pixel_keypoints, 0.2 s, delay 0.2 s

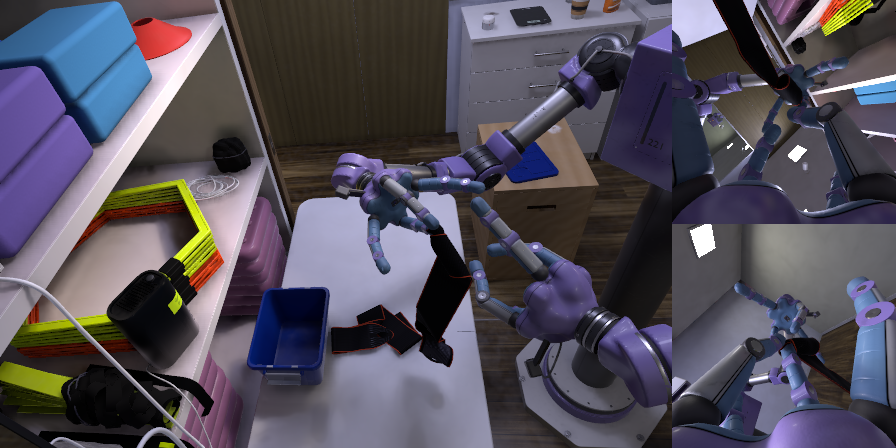R 173 4 812, 50 43 -75, 40 66 64, 0, tips 0 -11 182, 116 0 177, 0 7 182, -115 0 177. L 255 61 751, -51 -42 75, -76 62 -17, 20, tips 0 20 179, 146 0 157, 0 -20 178, -144 0 159. Camera 1140, -15 -71 -69

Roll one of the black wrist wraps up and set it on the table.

R554464500t500515492i500500500m500482491r500500500 L711611500642563501657543499t500500500i500500500m500500500r496500497
